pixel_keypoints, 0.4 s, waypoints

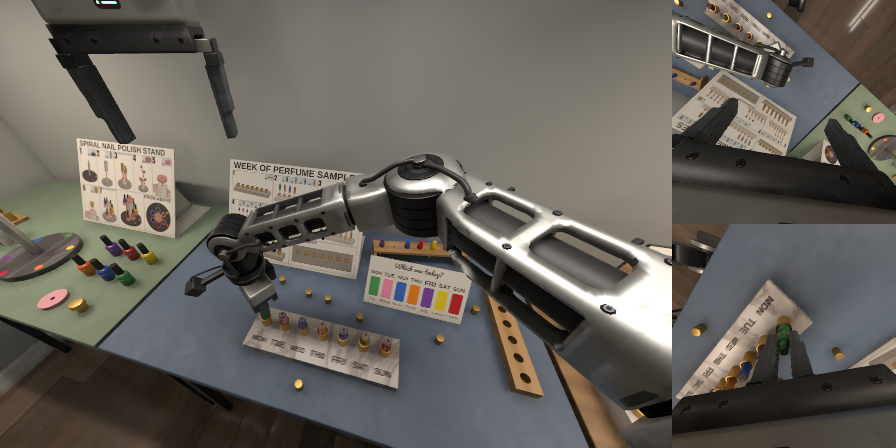R -163 181 492, 0 76 64, -67 -48 57, 15. L -191 -115 270, 0 76 64, -99 10 -12, 110. Base. Camera 548, 0 -76 -64

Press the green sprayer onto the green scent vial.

R413575517428629523425620506 L279144500 B500500500
